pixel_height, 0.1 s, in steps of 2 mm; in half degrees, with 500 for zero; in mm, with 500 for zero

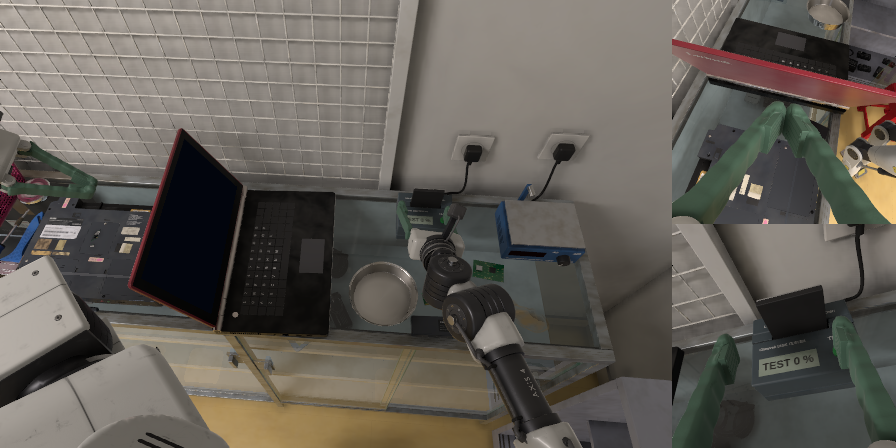R 186 789 528, 2 46 89, 99 11 -8, 90. L -456 608 466, 79 62 4, 5 1 -100, 0. Camera 1850, -1 85 53, 100 1 0

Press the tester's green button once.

R427216550500500501500 L087187622500500500500
